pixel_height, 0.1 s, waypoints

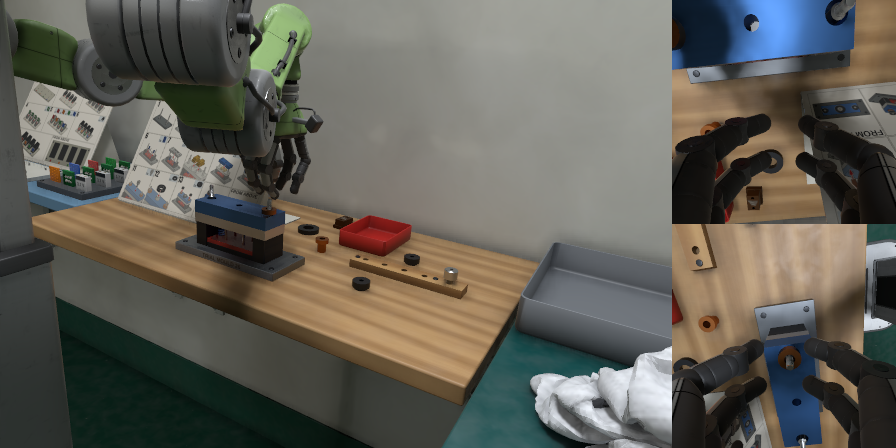R -88 233 885, -1 100 1, -62 0 -79, 33, tips 18 -24 146, 18 25 147, -18 24 147, -18 -24 147. L -124 253 1018, -1 100 0, -78 -1 62, 22, tips 18 19 147, 18 -19 147, -18 -18 147, -18 19 147. Base. Camera 388, 2 32 95, 100 -7 0

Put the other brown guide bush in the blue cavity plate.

R301189154499501499498t500499500i500498500m500500500r500499500 L288189119500500499501t500500500i500499500m500500500r500500500 B500500500
